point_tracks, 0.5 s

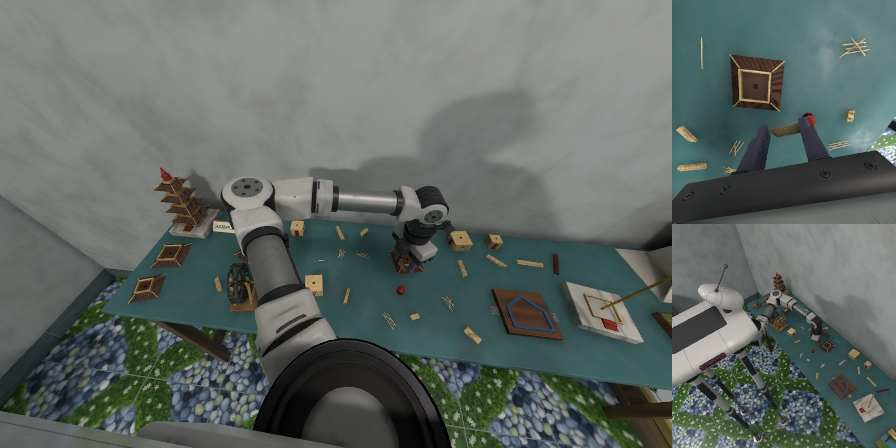R 198 111 644, 0 68 74, 44 66 -61, 41. Base. Camera 631, 0 -67 -74
0: (414.8, 235.1, 0.556)
1: (397.3, 253.9, 0.662)
2: (410.5, 270.0, 0.626)
base: (0.000, 0.000, 0.000)

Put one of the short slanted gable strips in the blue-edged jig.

0: (480.7, 253.0, 0.514)
1: (452.3, 269.8, 0.621)
2: (466.3, 288.5, 0.583)
